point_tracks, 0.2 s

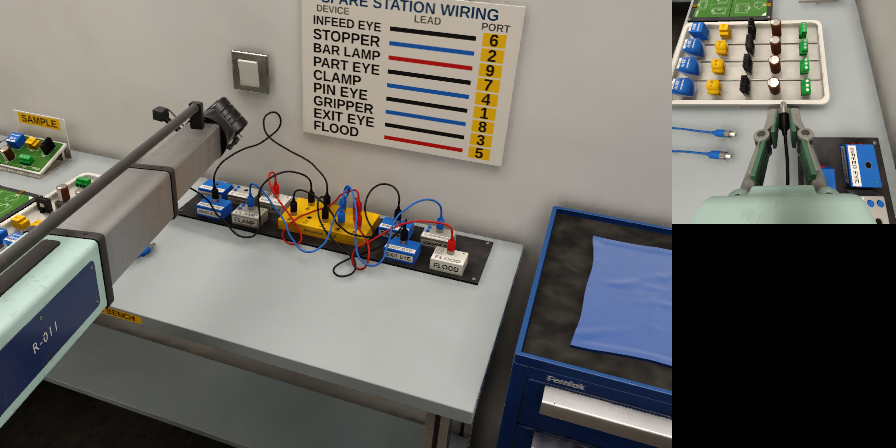R -373 -94 1414, -69 45 57, 34 -49 80, 13. Base. Camera 753, 1 -86 -52
0: (190.0, 149.0, 1.346)
1: (152.8, 181.5, 1.400)
2: (161.6, 174.6, 1.427)
base: (0.000, 0.000, 0.000)

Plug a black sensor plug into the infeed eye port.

0: (181.2, 106.9, 1.341)
1: (163.2, 157.4, 1.396)
2: (166.7, 153.3, 1.413)
